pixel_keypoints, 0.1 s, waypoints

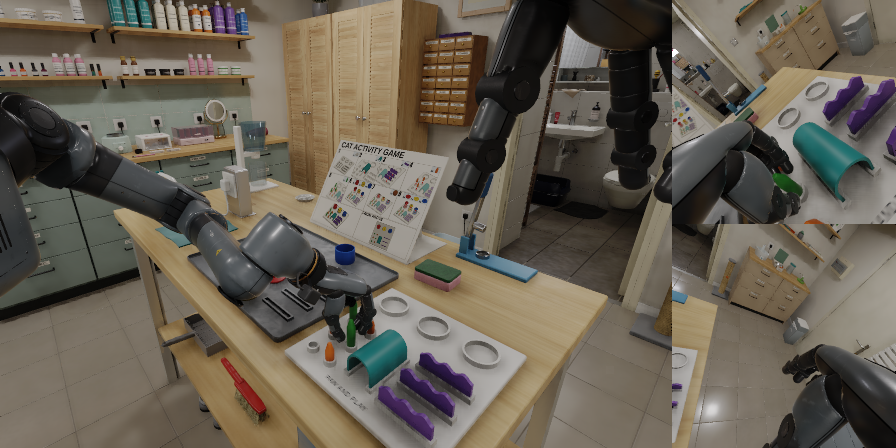R 133 -27 208, 1 93 37, 99 -6 11, 96, tips 17 -13 122, 29 106 123, 6 107 125, -18 107 121. L 24 182 617, 7 92 39, -85 26 -46, 22, tips 17 -28 123, 25 -67 125, 6 -67 125, -13 -40 64. Camera 1319, -1 -93 -38

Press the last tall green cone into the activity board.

R784098500631436501814425499 L509554491505652493522639490t500500500i500500500m500499500r500500502
